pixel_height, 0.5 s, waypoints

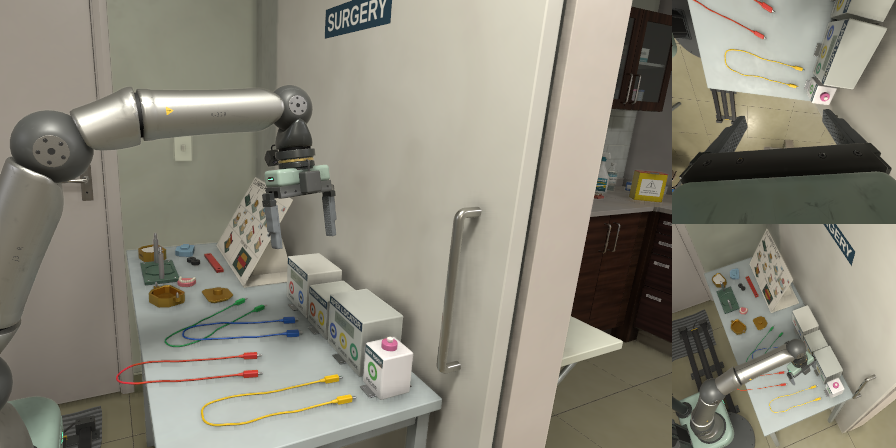R -44 231 789, 15 98 -12, 75 -4 65, 110. Camera 549, 1 25 97, 100 -5 0

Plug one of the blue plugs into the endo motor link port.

R305253266465402502500
